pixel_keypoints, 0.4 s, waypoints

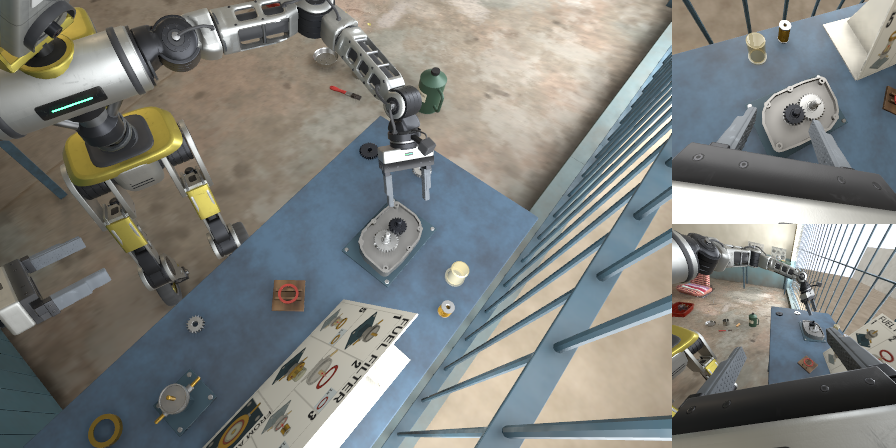R -385 56 632, 71 -47 52, 69 37 -62, 110. L 163 -60 924, 13 90 41, -98 18 -10, 72. Base. Camera 905, 1 -46 -89

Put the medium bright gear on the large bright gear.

R163619500 L571335579572417569600391585 B500500500
